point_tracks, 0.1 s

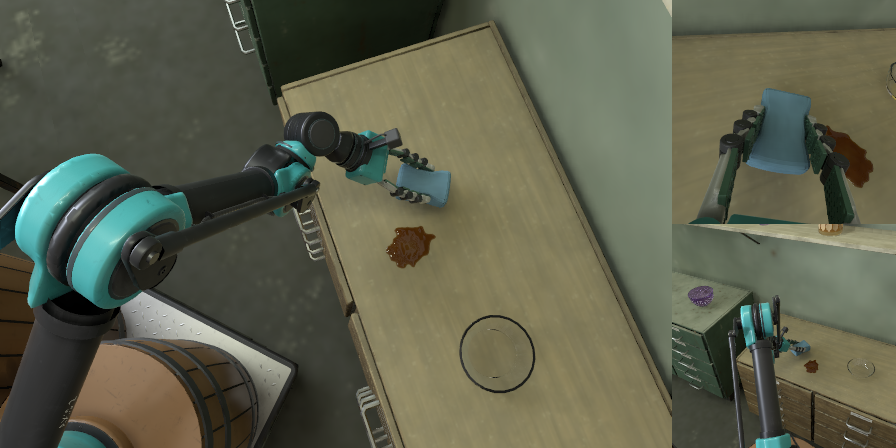R 165 -81 985, 81 27 53, -18 96 -22, 50. Camera 1626, -1 -23 -97
0: (372.8, 160.3, 0.921)
1: (423.2, 164.2, 0.992)
2: (418.2, 198.3, 0.977)

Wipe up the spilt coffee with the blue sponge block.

0: (374.3, 172.9, 0.930)
1: (424.6, 182.9, 0.999)
2: (415.3, 215.2, 0.984)
